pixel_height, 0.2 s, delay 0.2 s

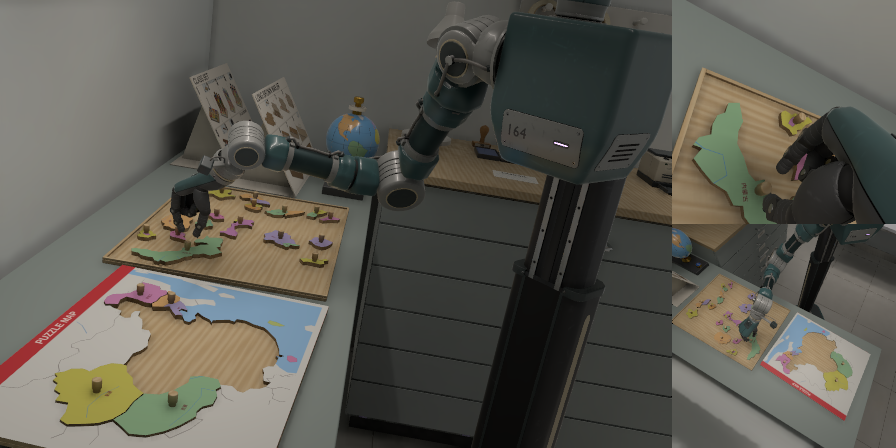R -227 499 1258, 0 100 0, -91 0 42, 11, tips 15 29 124, 15 65 125, 7 44 74, -9 41 66, -21 39 59. Base. Camera 564, 5 33 94, 99 -14 0

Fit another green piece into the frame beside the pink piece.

R188228063501501500501t500500500i500500500m500500500r500500500l500500500 B500500500
